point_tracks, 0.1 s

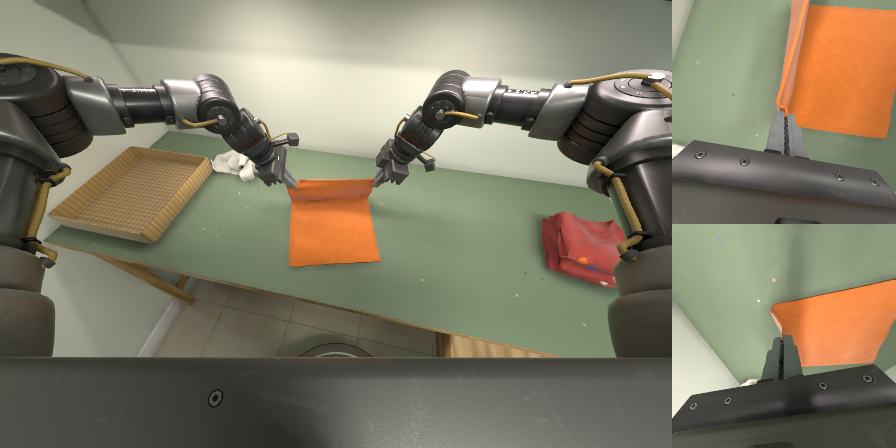R 122 -127 675, -33 40 85, 0 90 -43, 3. L -132 -123 673, 36 40 84, 0 90 -43, 3. Base. Head 0 54. Camera 1382, 0 -58 -81
0: (398.2, 154.5, 0.573)
1: (375.1, 177.9, 0.680)
2: (375.7, 184.2, 0.670)
10: (266.4, 156.2, 0.572)
11: (290.9, 185.1, 0.669)
12: (291.5, 178.9, 0.678)
base: (0.000, 0.000, 0.000)
head: (0.001, 0.951)

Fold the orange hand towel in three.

0: (396.1, 166.4, 0.577)
1: (374.2, 184.9, 0.688)
2: (374.8, 191.9, 0.680)
10: (264.3, 170.3, 0.576)
11: (290.8, 194.0, 0.675)
12: (291.2, 188.2, 0.682)
head: (0.003, 0.950)
